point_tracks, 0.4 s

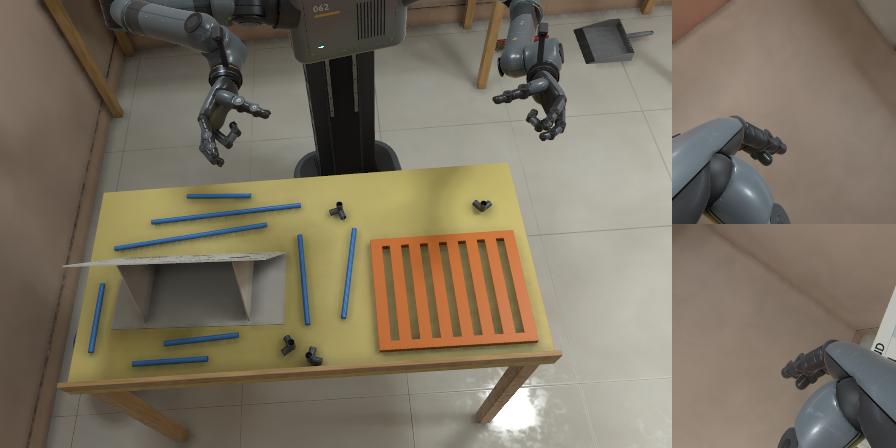R -176 -163 1035, 65 63 -42, -72 69 -10, 96, tips 17 -13 122, 29 106 123, 6 107 125, -13 40 67. L 363 -213 1098, -80 50 -34, -60 -61 52, 96, tips 17 13 122, 29 -106 124, 6 -107 125, -13 -40 67. Base. Camera 2051, -6 -50 -86
0: (202.3, 99.0, 1.086)
1: (261.9, 112.8, 1.041)
2: (215.2, 155.3, 1.029)
3: (0.017, -0.013, 0.122)
4: (0.029, 0.106, 0.123)
5: (0.006, 0.107, 0.125)
6: (-0.013, 0.040, 0.067)
10: (562.5, 87.3, 1.138)
11: (499.3, 98.6, 1.128)
12: (545.5, 128.9, 1.067)
13: (0.017, 0.013, 0.122)
14: (0.029, -0.106, 0.124)
15: (0.006, -0.107, 0.125)
16: (-0.013, -0.040, 0.067)
base: (0.000, 0.000, 0.000)

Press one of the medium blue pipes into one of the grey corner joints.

0: (224.0, 112.9, 1.138)
1: (274.6, 108.6, 1.063)
2: (254.3, 164.6, 1.098)
6: (-0.013, 0.041, 0.066)
10: (562.6, 87.4, 1.138)
11: (499.3, 98.7, 1.128)
12: (545.6, 129.0, 1.067)
